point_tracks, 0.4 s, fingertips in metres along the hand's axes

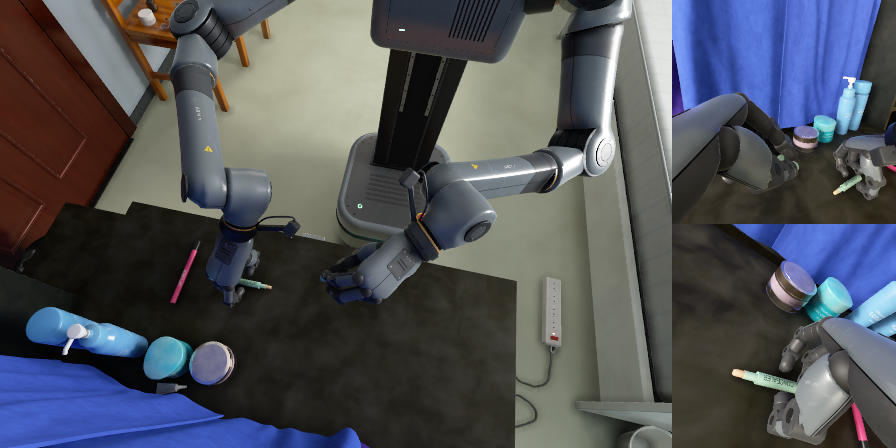R -185 116 728, 1 42 91, -53 77 -35, 12, tips 17 27 107, 26 66 109, 6 44 75, -13 40 67. L -3 81 591, -71 20 68, 41 -67 62, 0, tips 17 -40 123, 24 -55 124, 6 -59 125, -14 -43 56. Camera 1462, 0 -43 -90
0: (226.0, 261.2, 0.619)
1: (247.8, 274.3, 0.734)
2: (238.1, 287.4, 0.722)
3 thumb: (0.017, 0.027, 0.107)
4 index: (0.026, 0.066, 0.109)
5 middle: (0.006, 0.044, 0.075)
6 ring: (-0.013, 0.040, 0.067)
10: (393.4, 264.2, 0.510)
11: (335.9, 268.2, 0.598)
12: (330.7, 277.7, 0.585)
13 thumb: (0.017, -0.040, 0.123)
14 index: (0.024, -0.055, 0.124)
15 middle: (0.006, -0.059, 0.125)
16 ring: (-0.014, -0.043, 0.056)

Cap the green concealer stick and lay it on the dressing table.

0: (227.5, 262.6, 0.626)
1: (248.9, 275.3, 0.741)
2: (239.2, 288.5, 0.729)
3 thumb: (0.017, 0.026, 0.107)
4 index: (0.025, 0.067, 0.109)
10: (393.4, 263.9, 0.509)
11: (335.8, 268.3, 0.597)
12: (330.8, 277.5, 0.585)
13 thumb: (0.017, -0.047, 0.121)
14 index: (0.024, -0.053, 0.123)
15 middle: (0.006, -0.052, 0.121)
